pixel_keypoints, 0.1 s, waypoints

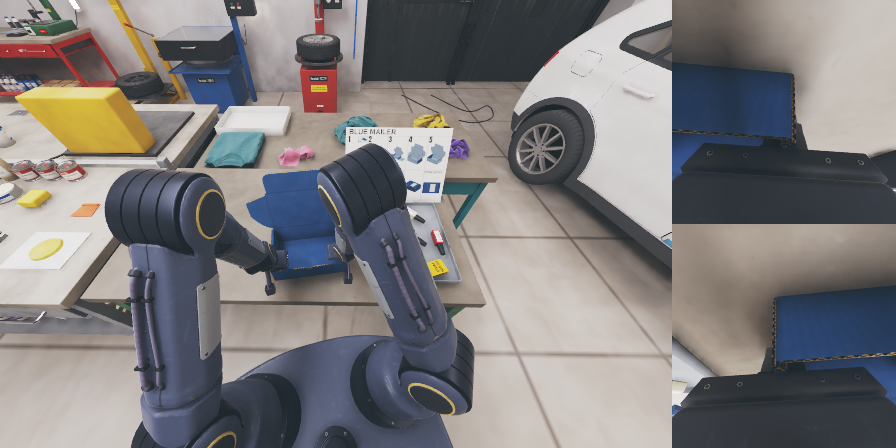R 22 104 801, -6 21 98, -99 11 -9, 10. L -211 130 779, -7 21 98, -99 11 -9, 10. Base. Camera 1588, 0 -63 -78

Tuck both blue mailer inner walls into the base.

R509538502512539505498541502 L431554500431555500446552503 B501500500
